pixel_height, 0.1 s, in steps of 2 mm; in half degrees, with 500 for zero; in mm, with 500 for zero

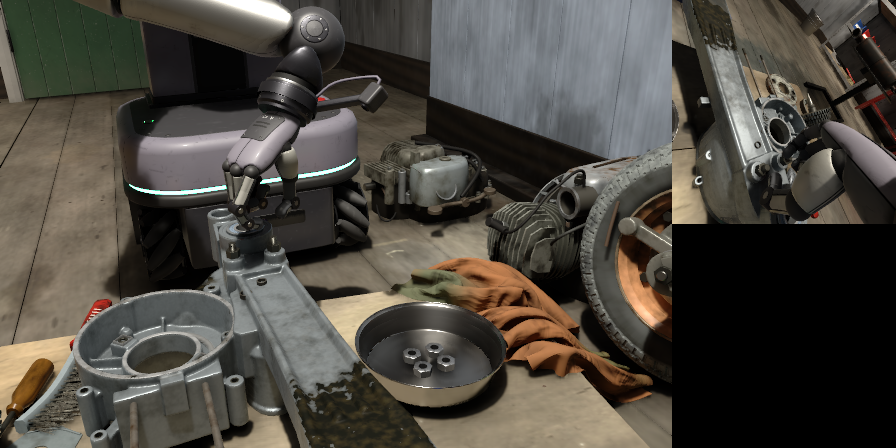R -79 241 571, 1 100 -3, -65 -1 -76, 12, tips 14 22 90, 14 57 92, 6 36 62, -9 34 56. Camera 465, -1 39 92, 100 4 0

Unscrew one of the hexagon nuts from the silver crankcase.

R270228110503500501501t500499500i500500500m500500500r500500501
